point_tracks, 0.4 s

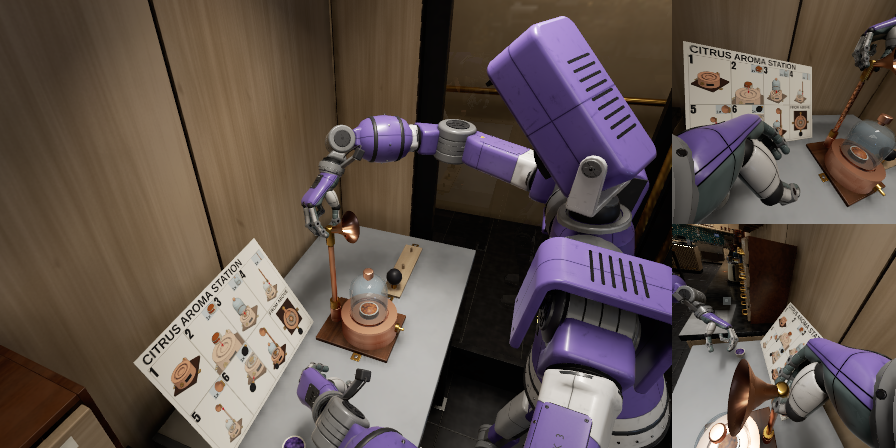R -18 15 1012, 29 92 26, -85 37 -37, 14, tips 15 30 124, 24 60 125, 6 60 125, -10 43 56. L -2 319 849, 40 23 89, 86 24 -44, 44, tips 15 -17 124, 24 -76 125, 6 -76 125, -10 -40 66. Base. Camera 1749, -5 -83 -55
0: (313.1, 182.9, 0.982)
1: (333.8, 226.7, 1.019)
2: (321.7, 231.9, 1.006)
3: (0.015, 0.030, 0.124)
4: (0.024, 0.060, 0.125)
5: (0.006, 0.060, 0.125)
6: (-0.010, 0.043, 0.056)
10: (307.7, 385.1, 0.742)
11: (348.0, 384.3, 0.835)
12: (320.9, 371.7, 0.864)
13: (0.015, -0.017, 0.124)
14: (0.024, -0.076, 0.125)
15: (0.006, -0.076, 0.125)
16: (-0.010, -0.040, 0.066)
base: (0.000, 0.000, 0.000)

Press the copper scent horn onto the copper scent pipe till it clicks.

0: (313.3, 184.7, 0.984)
1: (331.4, 229.4, 1.019)
2: (324.4, 232.5, 1.012)
3: (0.017, 0.049, 0.117)
4: (0.022, 0.050, 0.122)
5: (0.005, 0.051, 0.121)
6: (-0.010, 0.042, 0.056)
10: (307.7, 385.2, 0.742)
11: (348.0, 384.3, 0.835)
12: (320.9, 371.7, 0.864)
16: (-0.010, -0.041, 0.065)
